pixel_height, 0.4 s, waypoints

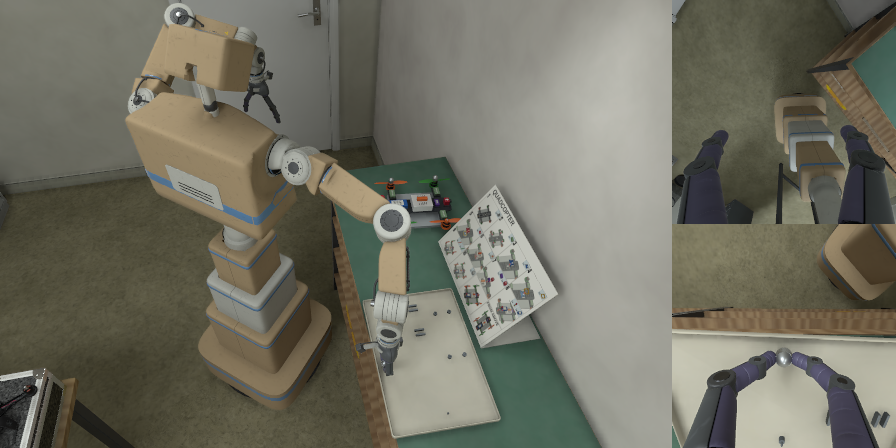R 123 1246 560, 0 100 0, -15 0 99, 15, tips 0 -16 146, 0 15 146. L -295 1013 1442, 0 100 0, 87 0 -49, 126, tips 0 75 146, 0 -74 147. Base. Camera 1293, -1 75 66, 100 1 0

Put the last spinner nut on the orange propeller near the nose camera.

R384360057500500500485t500507497i500488496 L261113280
